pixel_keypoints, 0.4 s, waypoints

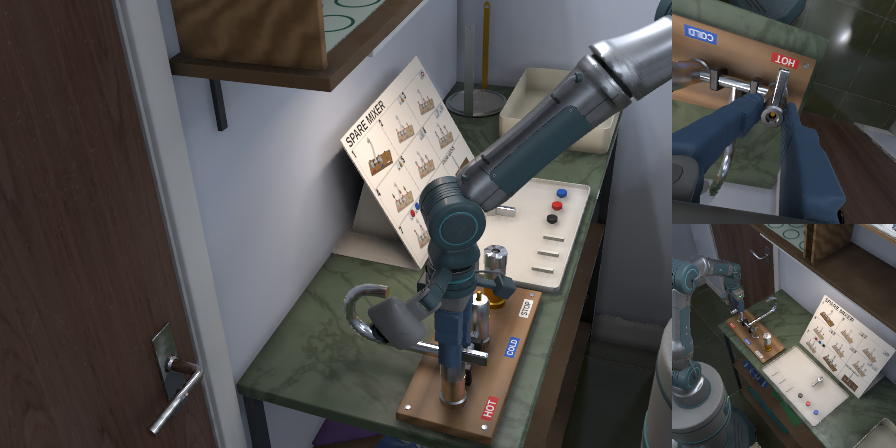R 168 193 1151, 8 84 54, -42 52 -74, 27. Base. Camera 924, -8 -83 -55

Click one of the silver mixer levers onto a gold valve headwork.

R613596499619674504606713493 B500500500
